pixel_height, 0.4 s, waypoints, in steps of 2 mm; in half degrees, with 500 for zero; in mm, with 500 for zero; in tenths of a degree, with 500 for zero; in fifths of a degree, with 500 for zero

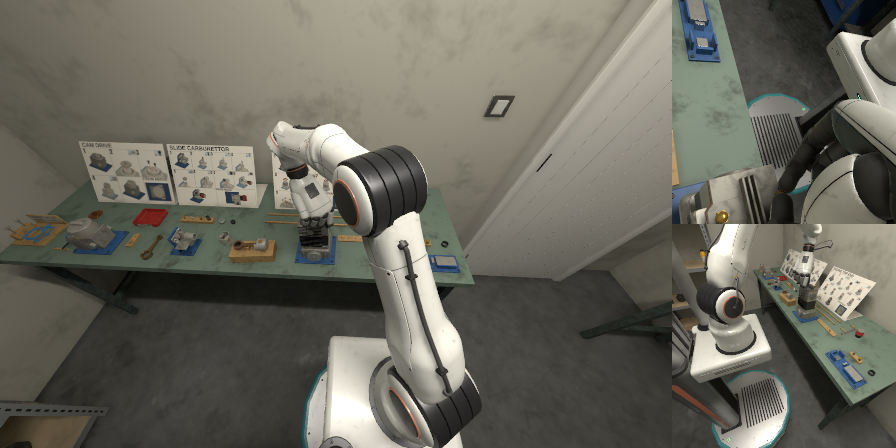R -68 599 528, -13 98 16, 65 21 -73, 0, tips 26 53 154, 26 79 157, 10 63 90, -15 61 80, -31 60 73. Base. Head 3 49. Camera 1634, 0 76 65, 100 0 0

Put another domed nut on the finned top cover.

R315219518500578501501t501509496i502489494m500501499r500500500l501499500 B500500500
